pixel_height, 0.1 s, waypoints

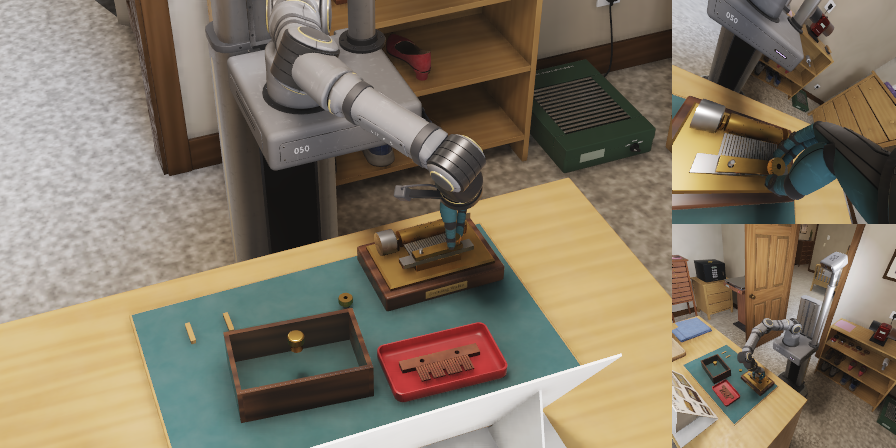R 143 1127 1293, -3 99 -14, 24 14 96, 21, tips 12 23 104, 20 56 106, 5 56 105. Base. Camera 1221, -2 65 76, 100 3 0

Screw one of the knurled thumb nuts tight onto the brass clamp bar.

R452235094501484501497t500504499i499495499m500497499 B500500500
